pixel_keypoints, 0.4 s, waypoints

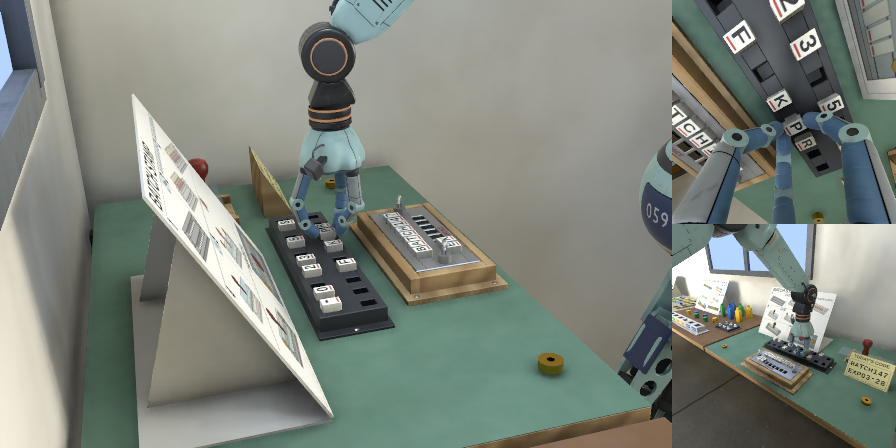R 0 1 1155, 5 92 38, -70 -24 67, 18, tips 0 -10 147, 28 17 148, -8 4 147. Base. Camera 1307, -5 -92 -38

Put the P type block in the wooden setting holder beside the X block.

R506346483518470485502463483t500499500i497498499m499502500
